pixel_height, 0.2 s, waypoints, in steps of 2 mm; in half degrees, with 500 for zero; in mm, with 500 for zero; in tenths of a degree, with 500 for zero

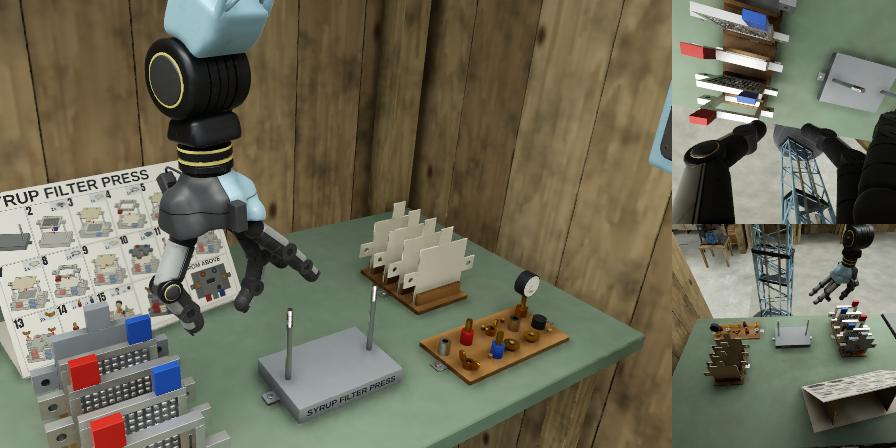R -123 386 607, 5 100 -1, 73 -3 68, 46, tips 0 -36 176, 30 122 160, 0 33 178, -30 124 157. Base. Camera 1481, 2 40 91, 100 -6 0

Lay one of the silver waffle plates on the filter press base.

R202313544500506501501t500500500i500504496m500500500r500500499 B500500500
